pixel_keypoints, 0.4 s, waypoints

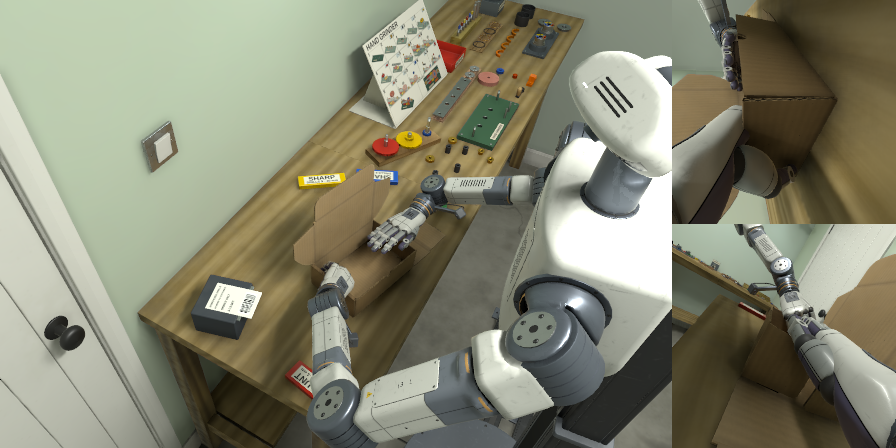R 161 89 1466, -34 91 21, -59 -3 -81, 28, tips 49 106 74, 27 144 96, 4 153 102, -17 145 98, -40 121 87. L -26 160 1376, -47 12 87, -71 54 -46, 8, tips 14 -35 123, 21 -58 124, 4 -58 125, -12 -59 121, -28 -60 109. Base. Camera 1136, 2 -68 -73

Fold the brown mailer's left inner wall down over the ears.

R573487503561547505551548500t500500501i500500500m500500500r499500500l499502495 L510591505482599503492586506t501504500i500497501m500496500r500496500l500494500 B500500500
